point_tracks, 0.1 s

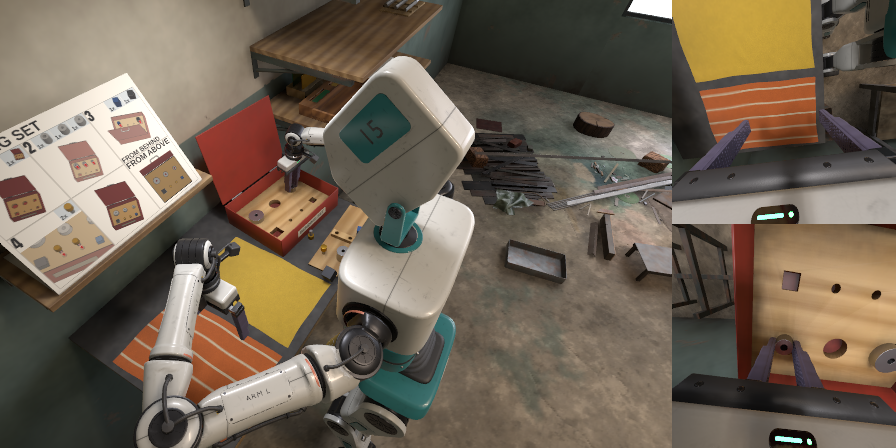R -178 -151 1480, -15 60 78, -59 59 -56, 31. L -279 234 898, -3 68 73, 88 36 -30, 128. Base. Camera 1039, 3 -68 -74
0: (292.1, 163.2, 1.385)
1: (294.5, 181.8, 1.494)
2: (286.2, 188.5, 1.465)
10: (209.0, 292.9, 0.810)
11: (244.6, 333.5, 0.876)
12: (196.5, 306.4, 0.920)
base: (0.000, 0.000, 0.000)

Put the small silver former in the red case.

0: (292.0, 164.1, 1.388)
1: (291.9, 184.6, 1.487)
2: (288.6, 187.3, 1.476)
10: (209.0, 293.0, 0.810)
11: (244.6, 333.6, 0.876)
12: (196.5, 306.4, 0.920)
